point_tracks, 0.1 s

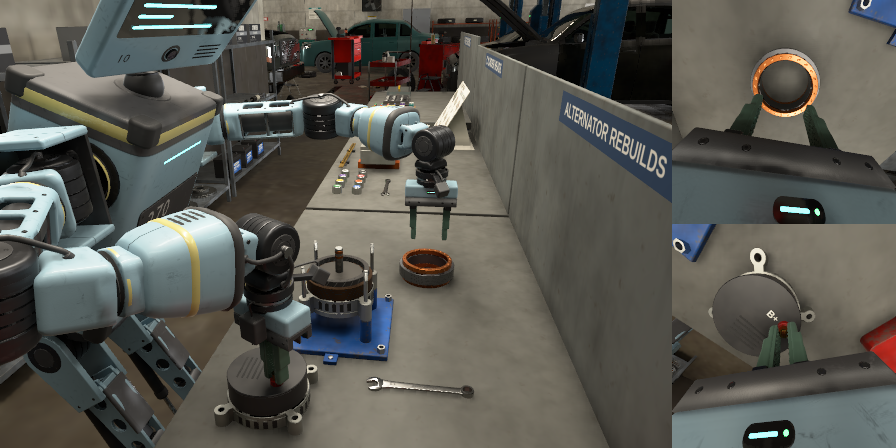R -88 219 722, 3 92 39, 77 23 -59, 12. L 212 21 1112, 3 92 38, -99 -4 16, 58. Base. Camera 1397, -2 -92 -38
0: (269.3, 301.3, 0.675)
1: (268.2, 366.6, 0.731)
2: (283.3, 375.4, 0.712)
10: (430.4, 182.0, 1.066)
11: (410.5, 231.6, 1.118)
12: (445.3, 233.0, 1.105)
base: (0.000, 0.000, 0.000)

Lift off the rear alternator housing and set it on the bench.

0: (269.2, 301.3, 0.677)
1: (264.2, 364.7, 0.737)
2: (286.5, 378.0, 0.708)
10: (430.4, 182.0, 1.066)
11: (410.6, 231.6, 1.118)
12: (445.3, 233.0, 1.105)
